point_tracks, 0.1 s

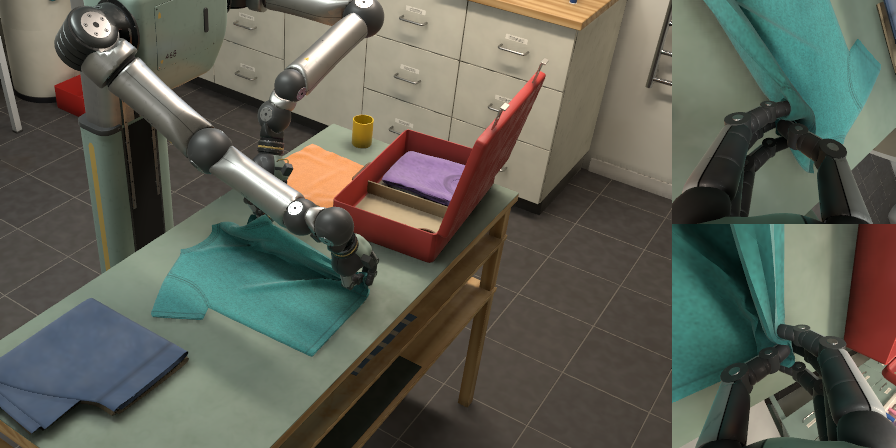R 54 114 1838, 25 47 85, 51 -81 30, 0, tips 0 -2 141, 23 1 144, 0 14 149, -23 -3 142. L -168 -15 1929, -12 99 6, -86 -7 -51, 0, tips 0 1 141, 23 2 143, 0 -15 149, -23 4 141. Base. Camera 1190, 5 -82 -58
0: (346.9, 251.1, 1.737)
1: (357.5, 279.0, 1.835)
2: (362.1, 271.5, 1.841)
3: (0.000, -0.002, 0.141)
4: (0.023, 0.001, 0.144)
5: (0.000, 0.014, 0.149)
6: (-0.023, -0.003, 0.142)
10: (267.8, 164.5, 1.922)
11: (257.8, 216.1, 1.923)
12: (265.7, 216.8, 1.934)
13: (0.000, 0.001, 0.141)
14: (0.023, 0.002, 0.143)
15: (0.000, -0.015, 0.149)
16: (-0.023, 0.004, 0.141)
base: (0.000, 0.000, 0.000)

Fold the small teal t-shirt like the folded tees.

0: (345.2, 254.4, 1.732)
1: (356.9, 280.5, 1.833)
2: (361.4, 272.6, 1.838)
3: (0.000, 0.010, 0.134)
4: (0.023, -0.003, 0.142)
5: (0.000, -0.004, 0.141)
6: (-0.023, -0.004, 0.142)
10: (263.4, 168.5, 1.918)
11: (253.0, 220.2, 1.913)
12: (261.0, 221.1, 1.923)
13: (0.000, -0.011, 0.134)
14: (0.023, 0.004, 0.142)
15: (0.000, 0.004, 0.141)
